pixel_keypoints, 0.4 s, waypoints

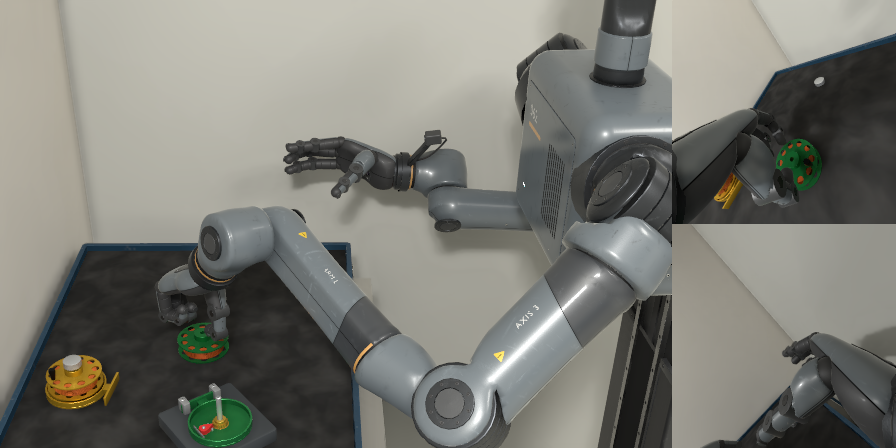R -33 -84 1435, -78 36 -52, -62 -55 56, 96, tips 17 -13 122, 29 106 123, 6 107 125, -18 107 121. L -196 149 1276, 0 88 48, 78 30 -55, 20, tips 17 -21 107, 26 -72 109, 6 -44 74, -13 -41 66. Base. Camera 783, 0 -88 -48

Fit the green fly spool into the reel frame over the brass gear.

R535385500501449500457393500 L358563509373677510355662508t500500500i501500500m500500500r500500500 B500500500
